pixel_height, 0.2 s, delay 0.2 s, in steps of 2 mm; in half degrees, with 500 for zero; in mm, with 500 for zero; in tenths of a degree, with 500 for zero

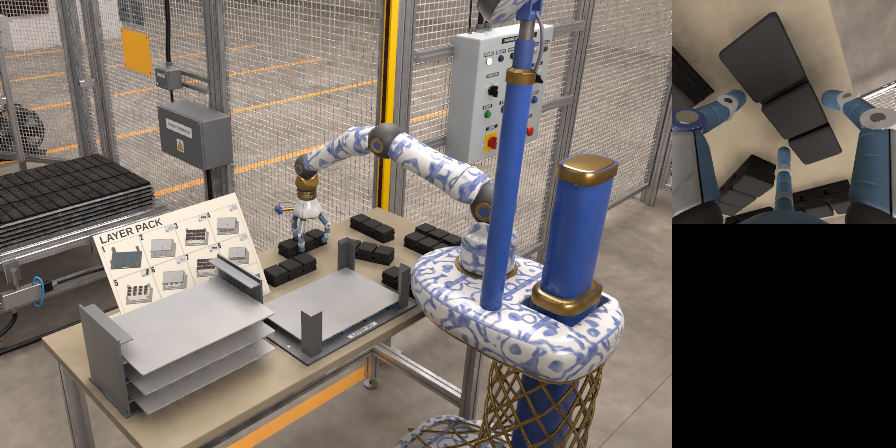R -78 956 1905, 0 100 0, 29 0 96, 91, tips 0 -54 147, 46 27 146, -46 27 147. Base. Camera 1773, 1 43 90, 100 -1 0

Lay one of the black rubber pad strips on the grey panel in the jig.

R307240407500500500493t500505500i495497500m505497500
